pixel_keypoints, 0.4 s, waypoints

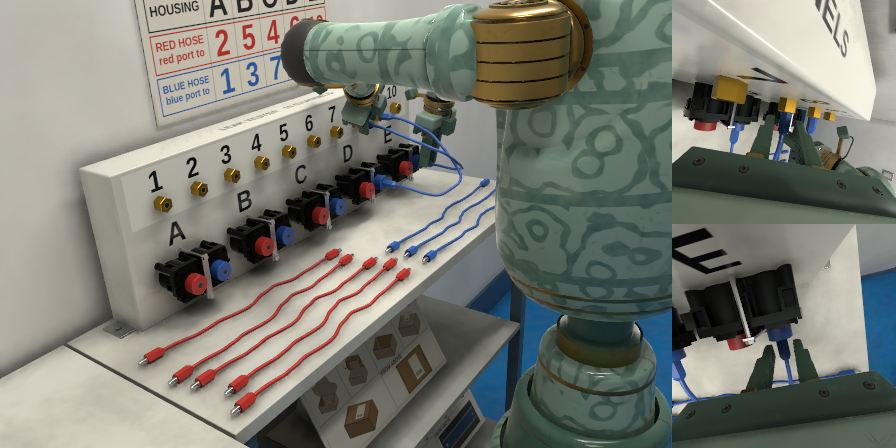R 216 -152 1501, -10 86 51, 60 -35 72, 27. L 67 -217 1366, 13 33 93, 41 -88 25, 26. Base. Camera 554, -6 -92 -40

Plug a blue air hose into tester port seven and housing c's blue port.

R632297475614374481629369475 L546236410537291415533317404 B500500500
